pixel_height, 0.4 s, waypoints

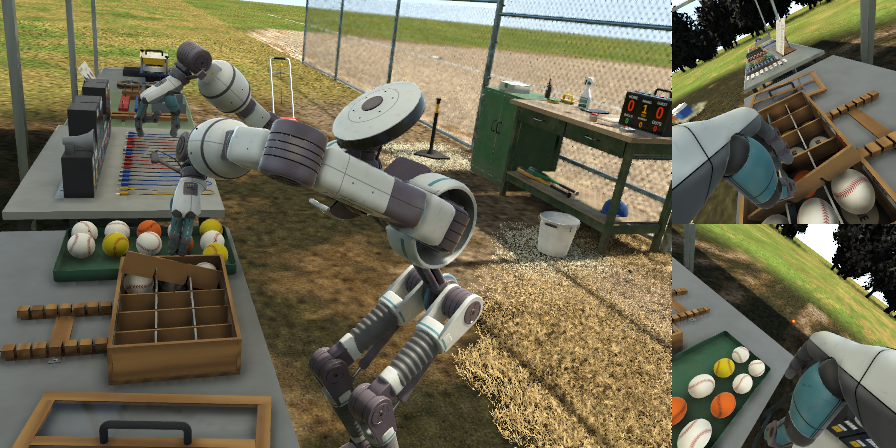R -510 416 1747, -1 100 -1, -89 -1 -45, 50, tips 21 9 153, 21 106 155, 9 54 93. L -339 596 1318, -14 99 -8, -30 3 95, 22, tips 21 -36 153, 33 -78 155, 9 -79 155. Base. Camera 756, 3 36 93, 100 -10 0

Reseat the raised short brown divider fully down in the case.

R156130339500500500501t500500500i500500500m500500500 L176250142500500500497t500498500i500501500m500502500 B500500500
